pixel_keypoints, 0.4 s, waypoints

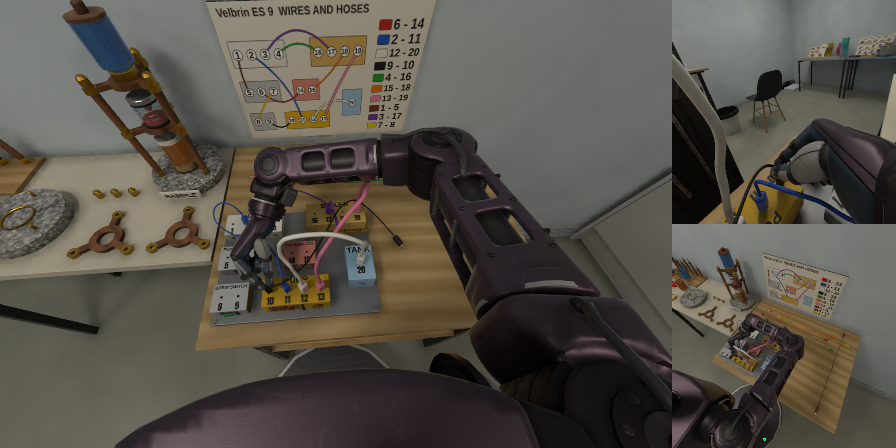R -127 103 439, 33 91 24, -89 38 -25, 0, tips 13 34 106, 15 46 106, 5 37 62, -8 34 55, -18 33 50. Base. Head -5 57. Camera 518, 0 -54 -84

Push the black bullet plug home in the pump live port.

R403499526437584524426591525t502525489i504474488m500500496r500500497l502500497 B500500500 E499500
